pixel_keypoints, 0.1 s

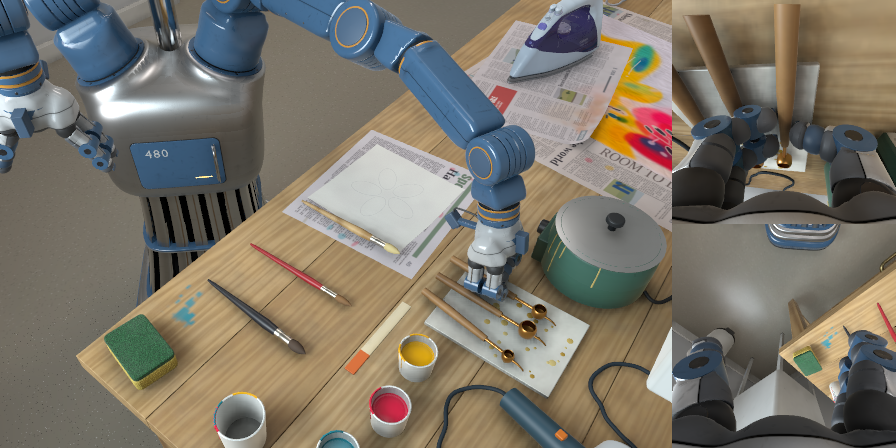R -392 -94 811, 0 69 72, 99 -9 8, 115, tips 0 -72 116, 15 70 117, -15 70 117. L 253 90 918, 12 85 51, 64 -46 62, 9, tips 0 16 105, 15 -15 108, -15 -15 108. Camera 747, 0 -70 -72

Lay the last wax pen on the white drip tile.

L660486500664576502653592498t500502503i500497501m500497501
